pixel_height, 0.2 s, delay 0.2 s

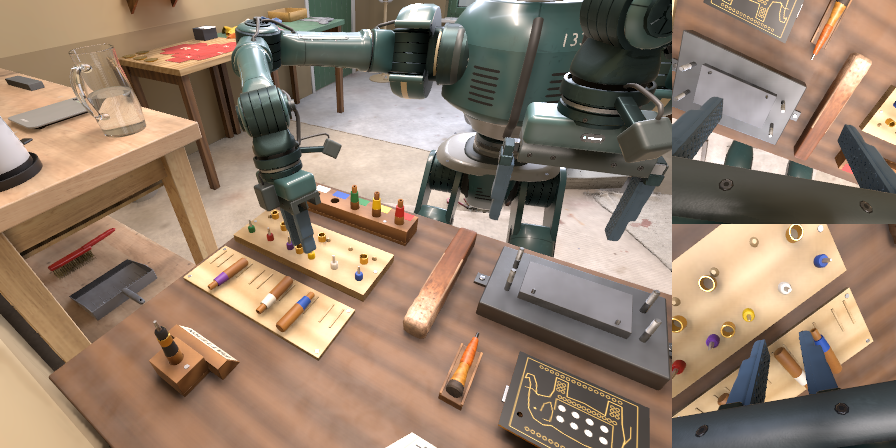R -72 378 445, 17 97 -18, 57 -24 -79, 29. L 236 255 327, 0 100 0, -93 0 37, 110. Base. Camera 455, -3 61 79, 100 5 0

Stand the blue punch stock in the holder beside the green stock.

R299278056492472542500 L552216200
